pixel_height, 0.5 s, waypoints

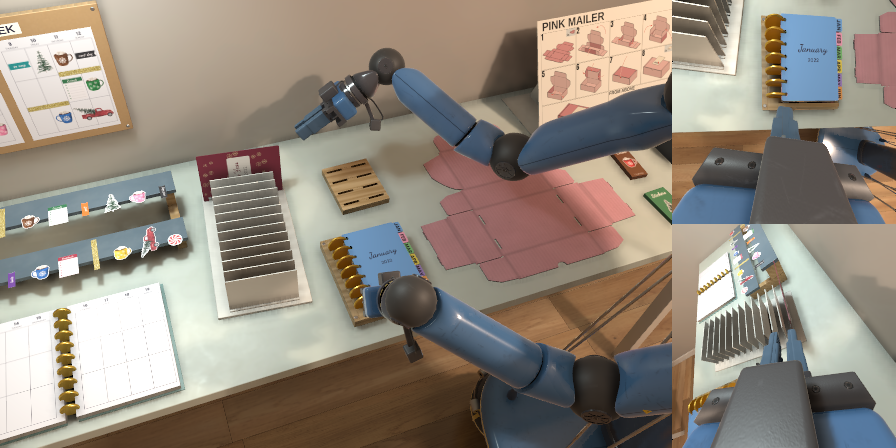R -44 869 995, -78 57 -26, -13 26 96, 13. L 111 920 600, -10 82 56, 99 0 17, 0. Base. Camera 1035, 2 77 64, 100 -3 0

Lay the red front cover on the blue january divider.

R291128160506488497500 L380297115500500500501 B500500500
